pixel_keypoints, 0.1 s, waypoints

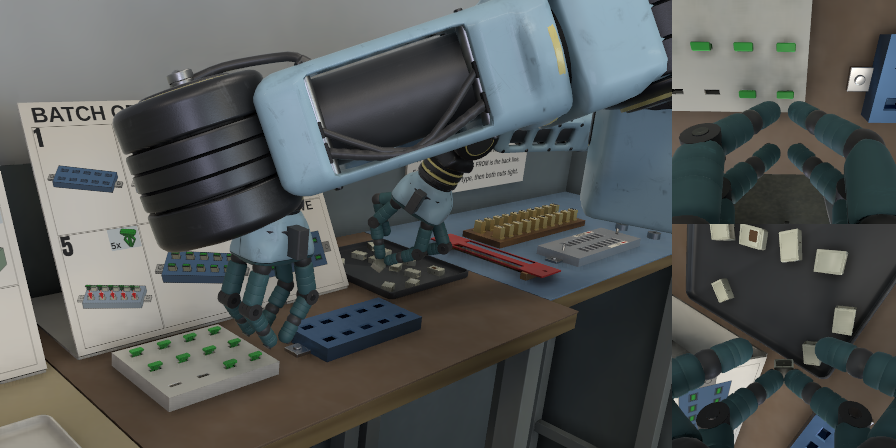R 81 42 1099, -44 78 45, 78 58 -23, 37, tips 19 -26 111, 19 27 111, -19 8 128, -19 -8 128. L -74 111 797, -8 96 27, 72 -13 68, 5, tips 19 10 131, 19 -10 131, -19 -10 131, -19 11 131. Base. Camera 394, 8 -96 -27

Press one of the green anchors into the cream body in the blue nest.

R598455461535527463565555482t500500500i500499499m500495498r500505498 L438493500439648498424654502t500499500i500500501m500500501r500500500 B500500500
